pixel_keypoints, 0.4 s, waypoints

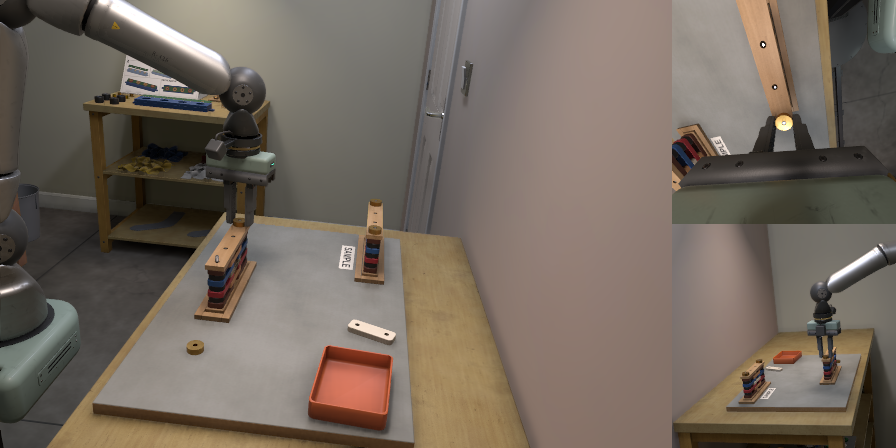R -172 -12 987, -8 92 38, -97 -16 18, 24. Base. Camera 501, 8 -92 -38

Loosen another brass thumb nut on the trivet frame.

R405392500413486515395491485 B500500500
